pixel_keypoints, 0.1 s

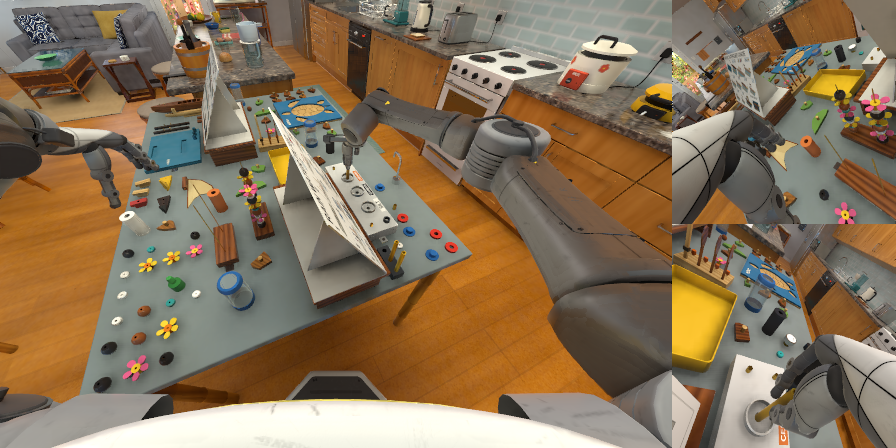R 44 -221 818, 0 61 79, 0 -79 61, 8, tips 16 37 134, 26 60 135, 6 63 135, -11 46 60. L -436 -91 487, 0 64 77, 0 77 -64, 104, tips 9 10 133, 25 -112 135, 7 -113 135, -11 -113 131. Base. Head 0 50. Camera 600, 0 -64 -77

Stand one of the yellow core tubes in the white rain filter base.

R513352473512406469511394483t498490500i500512500m500510500r500498506 L253357500282466500315411500 B500500500
